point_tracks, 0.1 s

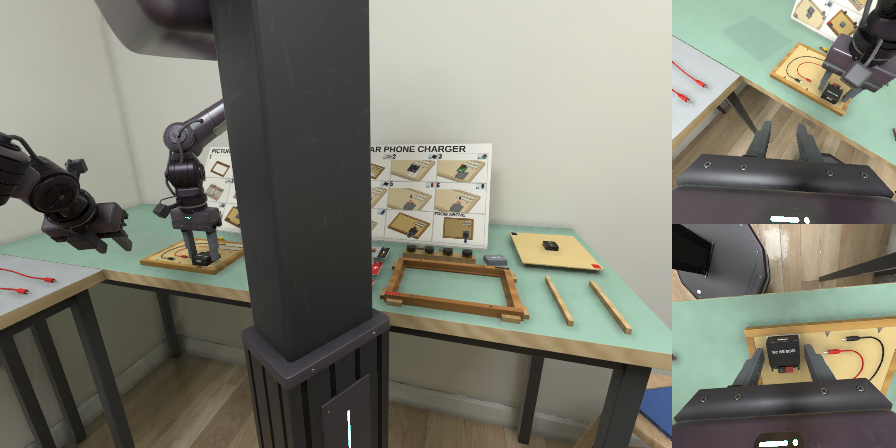R -336 76 850, 5 93 35, -95 -6 31, 57. L -444 43 670, -8 48 87, 99 -9 15, 36. Base. Camera 356, -4 -95 -31
0: (193.0, 208.2, 0.808)
1: (215.4, 254.5, 0.838)
2: (190.3, 251.7, 0.863)
10: (78.0, 214.3, 0.565)
11: (128.2, 243.2, 0.674)
12: (97.9, 246.1, 0.665)
base: (0.000, 0.000, 0.000)

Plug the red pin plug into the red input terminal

0: (193.1, 207.7, 0.807)
1: (215.5, 254.1, 0.837)
2: (190.5, 251.3, 0.862)
10: (78.0, 214.2, 0.565)
11: (128.3, 243.2, 0.673)
12: (97.9, 246.1, 0.665)
